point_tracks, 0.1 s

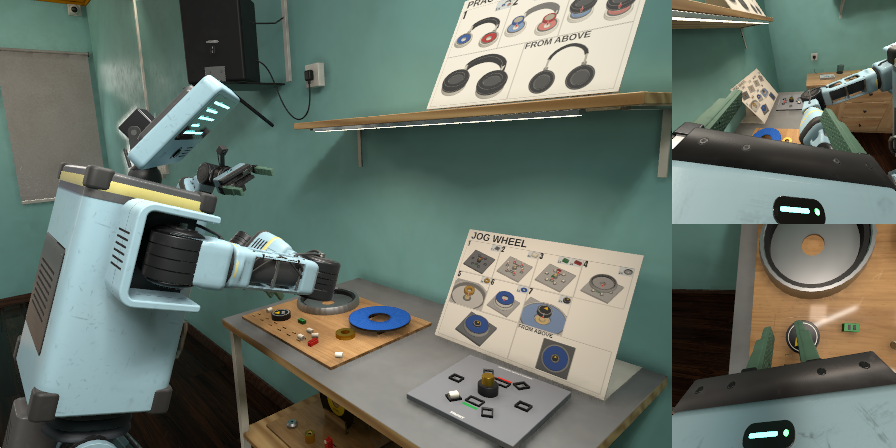R -183 211 1389, 38 70 60, 80 7 -59, 30. L -229 -120 1310, 76 15 -64, -61 51 -60, 110. Base. Camera 538, -5 -98 -19
0: (254.7, 267.5, 1.317)
1: (268.3, 291.7, 1.404)
2: (280.3, 294.4, 1.374)
10: (228.3, 176.8, 1.387)
11: (237.2, 191.4, 1.271)
12: (270.0, 170.4, 1.350)
base: (0.000, 0.000, 0.000)

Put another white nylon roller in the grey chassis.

0: (249.1, 269.1, 1.338)
1: (262.3, 292.6, 1.426)
2: (274.3, 295.1, 1.398)
10: (228.3, 176.8, 1.387)
11: (237.2, 191.4, 1.271)
12: (270.0, 170.3, 1.349)
